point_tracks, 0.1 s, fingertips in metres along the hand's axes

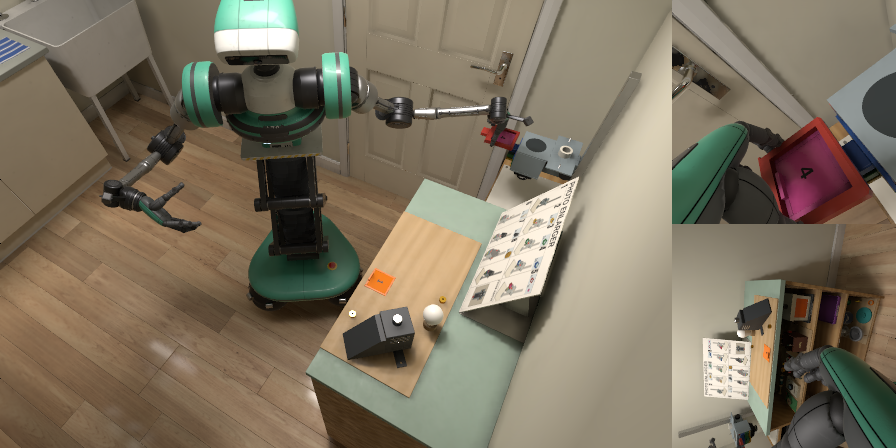R -427 -53 1252, 94 -33 0, 33 94 11, 96, tips 15 -12 123, 21 106 124, 4 106 125, -13 107 122, -28 104 102. L 603 -335 1625, 4 57 82, -49 72 -48, 89, tips 14 4 125, 23 -101 125, 6 -100 125, -10 -43 56, -22 -42 51. Base. Camera 2064, -4 -59 -81
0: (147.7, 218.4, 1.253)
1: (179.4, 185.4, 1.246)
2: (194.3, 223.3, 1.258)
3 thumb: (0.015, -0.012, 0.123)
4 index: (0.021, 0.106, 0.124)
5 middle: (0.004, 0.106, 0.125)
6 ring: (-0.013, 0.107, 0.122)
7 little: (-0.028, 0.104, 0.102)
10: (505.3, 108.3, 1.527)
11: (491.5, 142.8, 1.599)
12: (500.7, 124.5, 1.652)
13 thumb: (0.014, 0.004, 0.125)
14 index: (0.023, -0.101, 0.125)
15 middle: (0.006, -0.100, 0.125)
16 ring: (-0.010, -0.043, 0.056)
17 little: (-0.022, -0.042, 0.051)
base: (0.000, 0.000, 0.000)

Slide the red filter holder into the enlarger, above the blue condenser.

0: (147.6, 218.5, 1.253)
1: (179.3, 185.5, 1.246)
2: (194.2, 223.4, 1.258)
10: (505.9, 108.3, 1.525)
11: (492.5, 141.6, 1.601)
12: (500.5, 125.7, 1.646)
13 thumb: (0.016, -0.034, 0.124)
14 index: (0.022, -0.083, 0.129)
15 middle: (0.007, -0.081, 0.125)
16 ring: (-0.010, -0.044, 0.056)
17 little: (-0.021, -0.041, 0.051)
